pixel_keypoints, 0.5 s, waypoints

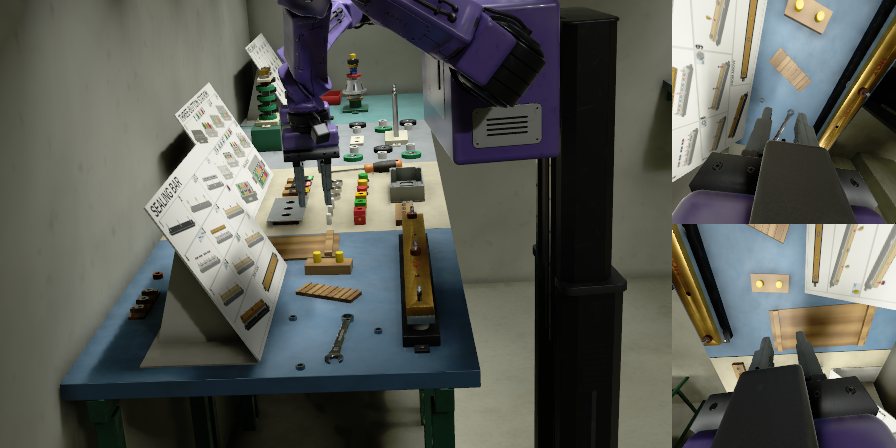R -53 -112 1821, 7 95 32, -99 9 -5, 34. L -37 -46 1617, 7 95 31, 100 -9 4, 34. Base. Camera 655, -6 -95 -31

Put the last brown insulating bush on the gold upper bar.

R470321500489410500462413500 L476357500496456500466460500 B500500575
